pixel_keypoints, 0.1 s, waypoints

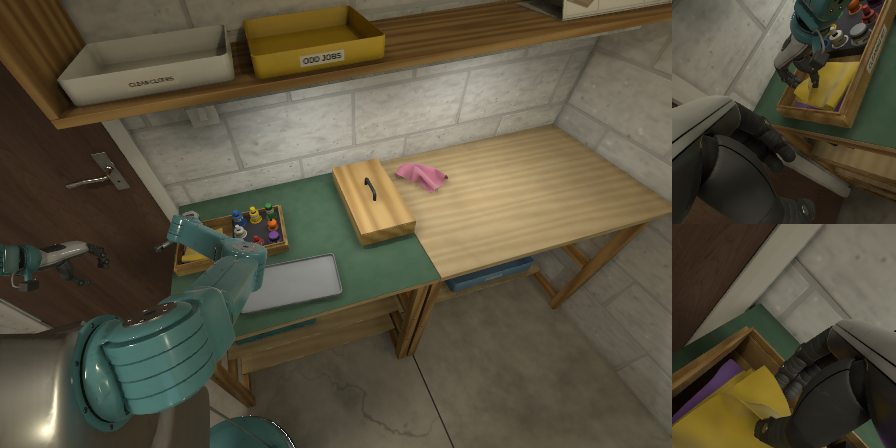R -465 34 1028, -2 51 86, -36 -81 47, 29, tips 15 25 125, 21 69 126, 4 69 126. L -621 126 781, 6 66 75, -31 73 -61, 38, tips 15 -20 124, 21 -74 125, 4 -73 125. Base. Camera 1609, -6 -66 -75

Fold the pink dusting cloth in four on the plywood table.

R345487495361522502356500499t500499500i500500500 L225529501249588497269557503t500500500 B500500500
